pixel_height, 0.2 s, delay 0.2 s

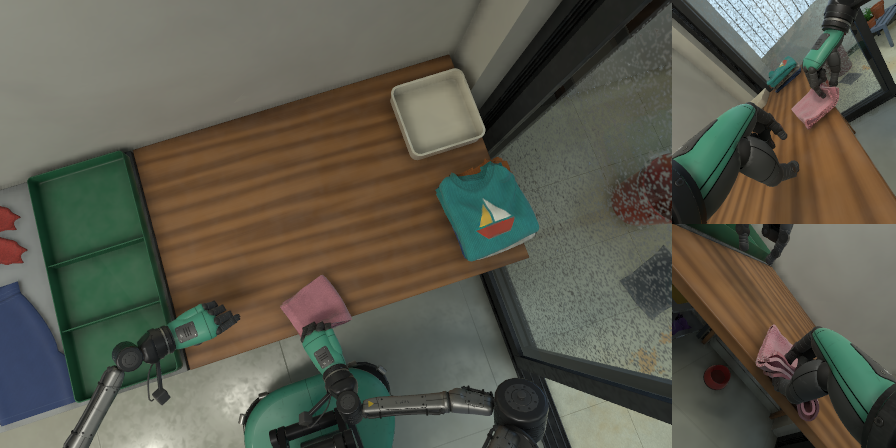R -49 1133 -77, -5 93 37, -56 -33 76, 1, tips 15 35 124, 16 58 125, 7 44 66, -10 40 59, -21 40 53. L -250 1070 -49, 35 91 21, -85 41 -33, 21, tips 15 -21 125, 15 -72 125, 6 -43 75, -10 -40 66, -22 -39 60. Base. Camera 1164, 0 99 17, 100 0 0

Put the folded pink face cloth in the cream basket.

R314331034497500498499t500506498i501494498m500501497r499502498l500500498 L226320094500500500501t500501500i500500500m500500500l501500500 B500500500
